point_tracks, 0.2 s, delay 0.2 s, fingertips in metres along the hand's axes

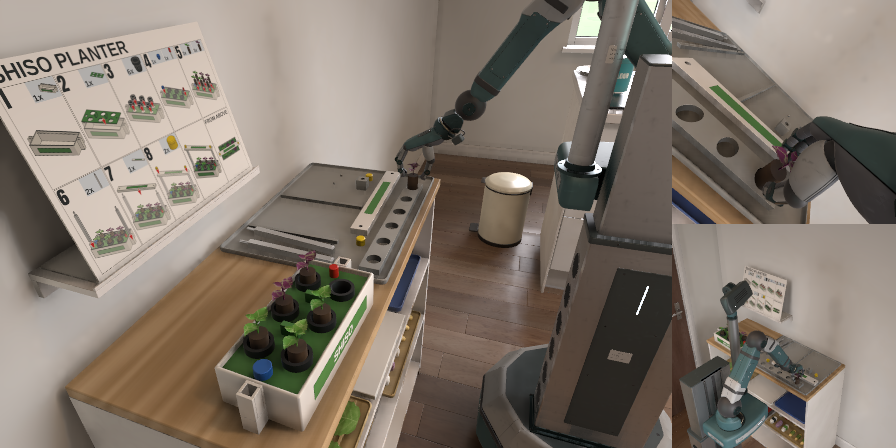R 217 -142 1243, -5 85 53, -94 -22 27, 40, tips 15 19 124, 21 75 125, 4 74 125. Base. Camera 1438, -4 -86 -51
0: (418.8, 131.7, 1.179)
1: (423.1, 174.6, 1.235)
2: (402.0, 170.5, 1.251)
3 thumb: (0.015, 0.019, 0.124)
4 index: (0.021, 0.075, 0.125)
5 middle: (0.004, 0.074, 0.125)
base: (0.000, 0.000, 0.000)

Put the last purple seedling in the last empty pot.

0: (418.6, 133.6, 1.181)
1: (421.3, 176.0, 1.238)
2: (403.3, 172.4, 1.252)
3 thumb: (0.015, 0.024, 0.124)
4 index: (0.021, 0.070, 0.125)
5 middle: (0.004, 0.070, 0.125)
